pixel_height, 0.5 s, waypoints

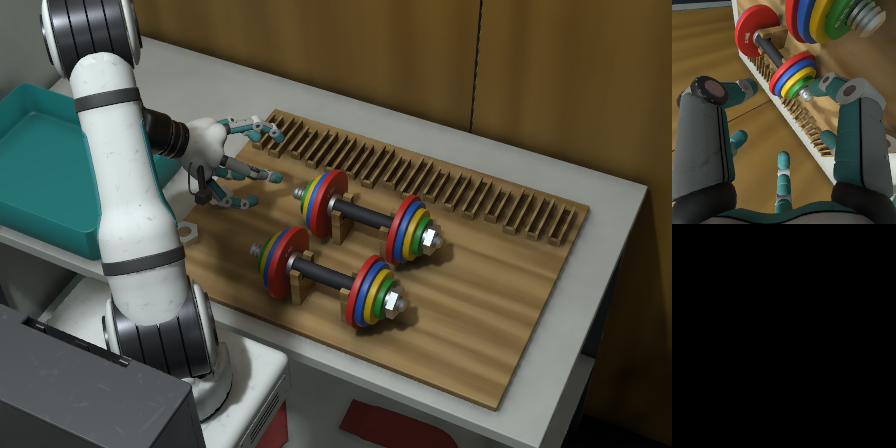R -169 1157 1229, 76 60 25, -50 30 81, 102, tips 0 -59 146, 55 -18 146, 35 48 146, -35 48 146, -56 -18 146. Base. Camera 1354, -2 73 69, 100 3 0

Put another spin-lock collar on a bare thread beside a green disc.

R224162196464426469501t500500500i500500500m500499500r500501500l500500499 B500500500
